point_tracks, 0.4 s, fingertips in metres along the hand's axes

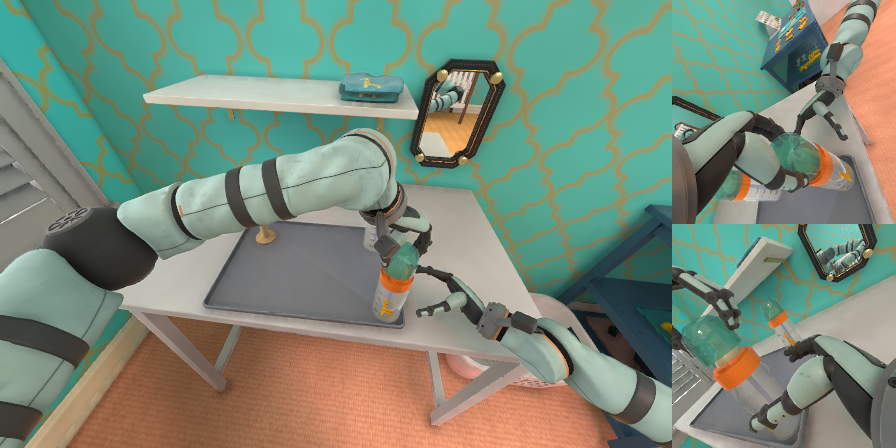R 159 127 460, -98 4 18, 11 -64 76, 81, tips 13 -11 103, 18 89 104, 4 90 105. L 113 55 401, -2 75 66, -91 25 -32, 50, tips 12 -8 105, 18 -71 105, 4 -70 105. Camera 488, 2 -75 -66
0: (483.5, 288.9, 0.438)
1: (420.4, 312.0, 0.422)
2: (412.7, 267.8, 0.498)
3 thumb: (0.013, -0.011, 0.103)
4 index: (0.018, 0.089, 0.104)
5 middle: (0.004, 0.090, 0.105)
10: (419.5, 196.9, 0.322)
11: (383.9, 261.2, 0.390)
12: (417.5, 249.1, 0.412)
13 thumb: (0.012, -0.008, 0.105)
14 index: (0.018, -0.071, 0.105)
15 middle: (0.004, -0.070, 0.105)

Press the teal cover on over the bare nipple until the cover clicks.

0: (483.7, 288.9, 0.438)
1: (420.5, 312.1, 0.422)
2: (412.8, 267.9, 0.498)
3 thumb: (0.013, -0.010, 0.103)
5 middle: (0.003, 0.090, 0.105)
10: (416.5, 206.2, 0.332)
11: (385.9, 266.1, 0.402)
12: (412.1, 256.4, 0.420)
13 thumb: (0.014, -0.028, 0.102)
14 index: (0.018, -0.057, 0.104)
15 middle: (0.004, -0.063, 0.104)
